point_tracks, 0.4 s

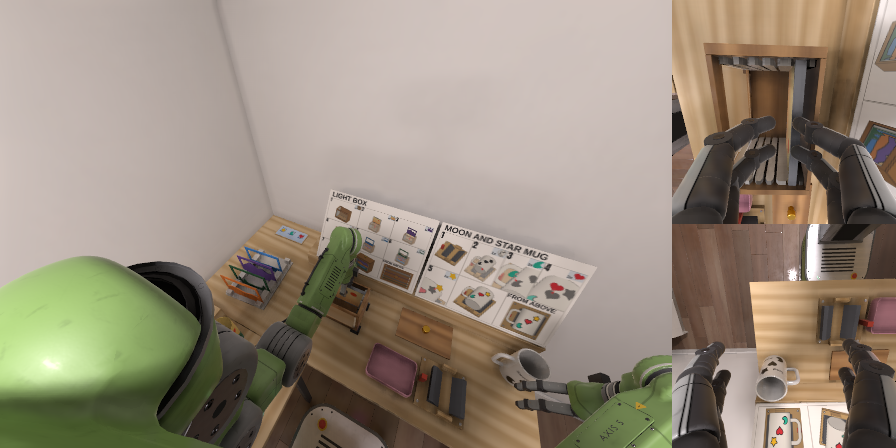R 491 415 490, 0 71 71, -90 -31 31, 126, tips 18 -74 147, 18 74 147, -18 74 147, -18 -74 147. L 26 225 816, 0 70 72, 43 -64 63, 18, tips 18 17 146, 18 -17 146, -18 -17 146, -18 16 145. Base. Head 26 45. Camera 1684, 0 -70 -71
0: (606.6, 405.7, 0.405)
1: (601.6, 432.5, 0.468)
2: (520.8, 394.6, 0.512)
3: (0.018, -0.074, 0.147)
4: (0.018, 0.074, 0.147)
5: (-0.018, 0.074, 0.147)
6: (-0.018, -0.074, 0.147)
10: (343.0, 266.2, 0.730)
11: (344.2, 280.5, 0.827)
12: (339.9, 289.0, 0.804)
13: (0.018, 0.017, 0.146)
14: (0.018, -0.017, 0.146)
15: (-0.018, -0.017, 0.146)
16: (-0.018, 0.016, 0.145)
base: (0.000, 0.000, 0.000)
head: (0.449, 0.788)

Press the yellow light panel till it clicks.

0: (606.3, 405.5, 0.405)
1: (601.4, 432.3, 0.468)
2: (520.7, 394.4, 0.513)
10: (342.5, 270.0, 0.739)
11: (343.6, 284.0, 0.836)
12: (339.1, 292.7, 0.811)
13: (0.018, 0.018, 0.148)
16: (-0.018, 0.019, 0.147)
